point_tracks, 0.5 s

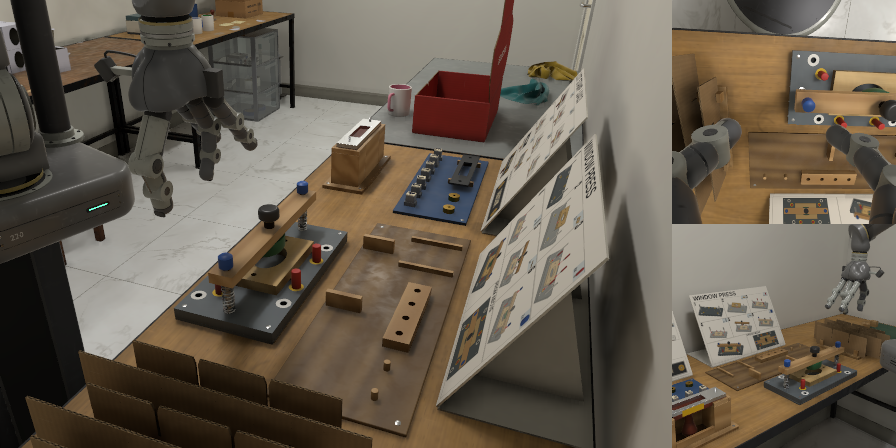R -196 -56 755, -2 86 50, 34 -47 81, 79, tips 0 -52 176, 30 125 157, 0 50 178, -30 124 157. Base. Camera 1364, 2 -89 -46
0: (173.4, 89.5, 0.694)
1: (162.2, 196.0, 0.715)
2: (204.5, 165.0, 0.795)
3: (0.000, -0.052, 0.176)
4: (0.030, 0.125, 0.157)
5: (0.000, 0.050, 0.178)
6: (-0.030, 0.124, 0.157)
base: (0.000, 0.000, 0.000)

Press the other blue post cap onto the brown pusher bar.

done
